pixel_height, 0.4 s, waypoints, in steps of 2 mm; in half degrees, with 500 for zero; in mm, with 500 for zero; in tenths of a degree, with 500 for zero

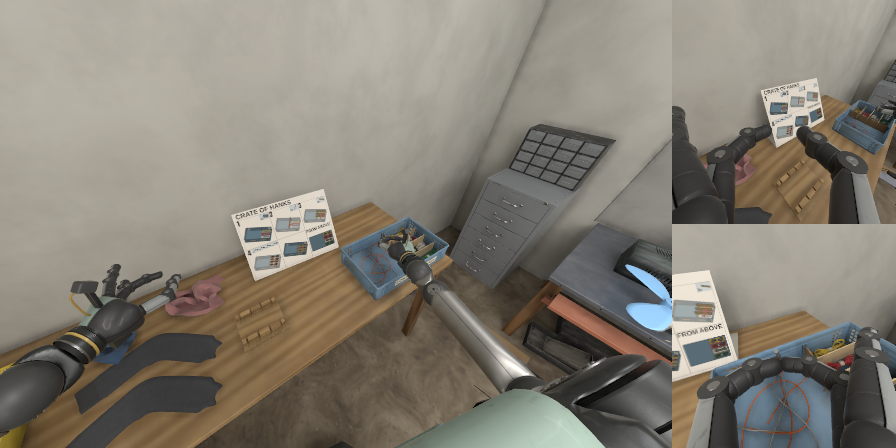R 214 617 657, -18 25 95, 98 0 19, 0, tips 0 -10 129, 23 88 141, 0 3 130, -23 91 139. L -389 420 310, 17 21 96, 99 0 -17, 28, tips 0 24 145, 23 -103 129, 0 -22 147, -23 -102 129. Base. Camera 818, 0 64 77, 100 0 0

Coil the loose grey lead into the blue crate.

R380256061461509489500t500503498i500503498m500495497r500500500 L163278199t500500500i500500500m500500500r500500500 B500500500
